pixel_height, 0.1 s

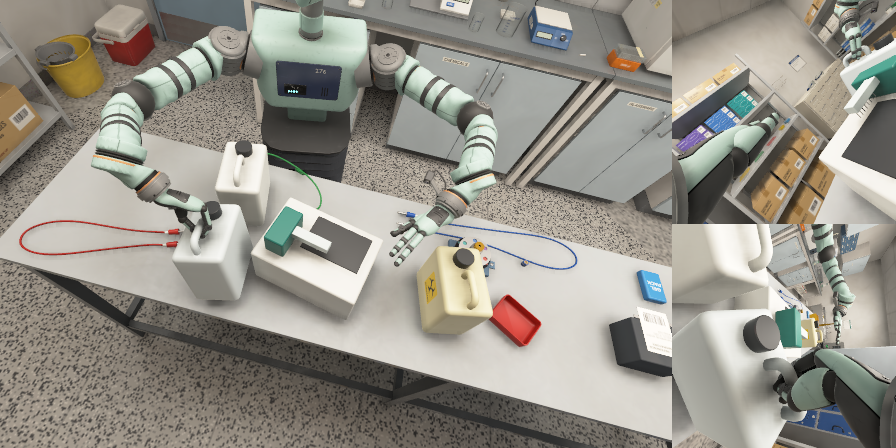R -229 649 354, 8 86 -51, 99 -1 14, 0, tips 14 48 99, 18 48 103, 5 41 99. L 220 627 336, -32 89 -33, 58 46 67, 25, tips 47 -87 62, 23 -121 81, 4 -129 86. Base. Camera 853, 9 85 52, 99 -11 0

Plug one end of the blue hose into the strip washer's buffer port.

R196231211500499501500t507528476i498478490m499491495 L405247228500500500501t499500500i500500500m499500499 B500500500
